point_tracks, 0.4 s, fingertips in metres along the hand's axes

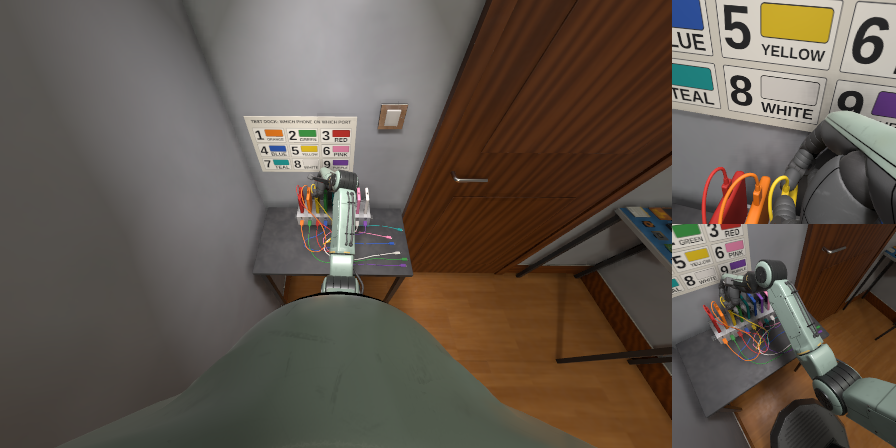R -90 -141 945, -50 43 75, 12 -82 56, 0, tips 22 43 128, 24 69 131, 8 54 75, -13 52 68. Base. Camera 1644, 0 -58 -82
0: (327.3, 172.4, 0.856)
1: (313.3, 191.3, 0.940)
2: (314.1, 187.8, 0.951)
3 thumb: (0.022, 0.043, 0.128)
4 index: (0.024, 0.069, 0.131)
5 middle: (0.008, 0.054, 0.075)
6 ring: (-0.013, 0.052, 0.068)
base: (0.000, 0.000, 0.000)

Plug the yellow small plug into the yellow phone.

0: (329.1, 174.0, 0.861)
1: (314.8, 192.2, 0.946)
2: (315.7, 188.7, 0.957)
3 thumb: (0.024, 0.061, 0.118)
4 index: (0.028, 0.052, 0.120)
